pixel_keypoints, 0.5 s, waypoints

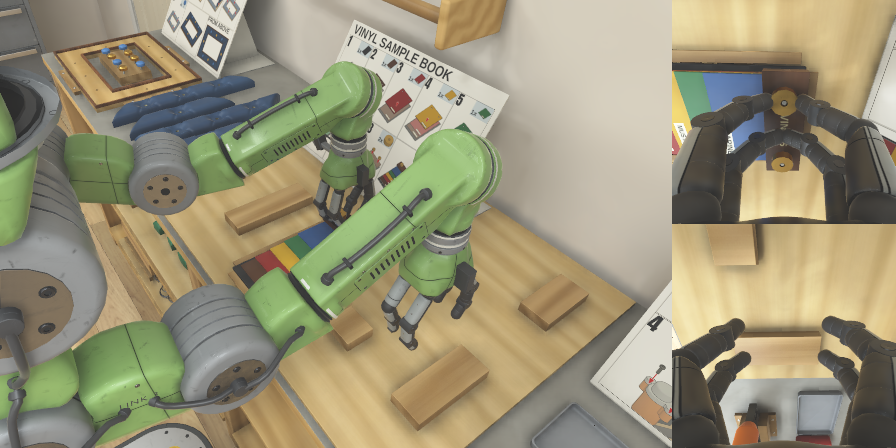R 126 130 708, -2 75 66, 80 -39 46, 71, tips 18 -43 147, 18 43 147, -18 43 146, -18 -43 146. L 18 -13 937, -2 75 67, 81 -38 45, 18, tips 18 17 146, 18 -17 146, -18 -6 142, -18 5 142. Base. Camera 1447, 2 -75 -66

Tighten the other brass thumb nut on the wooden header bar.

R601546500563662498612614501t500500500i500501500m500500500r500500500 L500408499505491485493486511t500481492i500528487m500515492r500485492 B500500500
